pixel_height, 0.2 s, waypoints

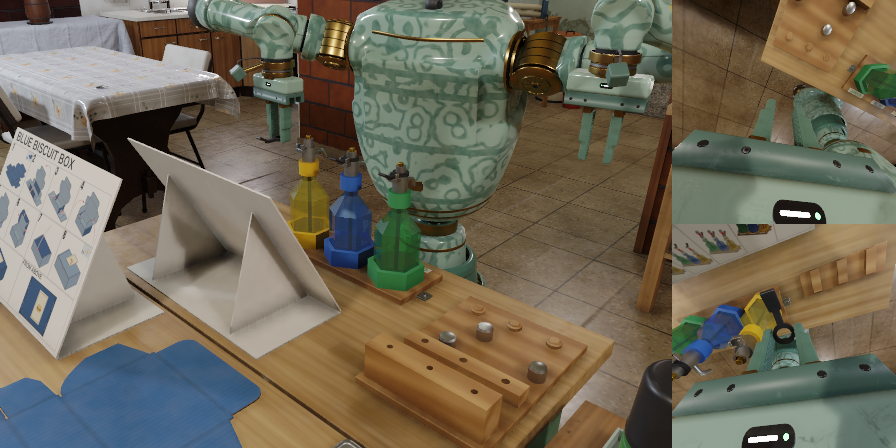R -116 351 1218, 0 100 -1, -66 1 75, 29. L 402 282 885, -1 100 -1, -84 0 53, 25. Base. Camera 590, 0 42 91, 100 -1 0

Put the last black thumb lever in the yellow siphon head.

R291118276501503499491 L595152308 B500500500
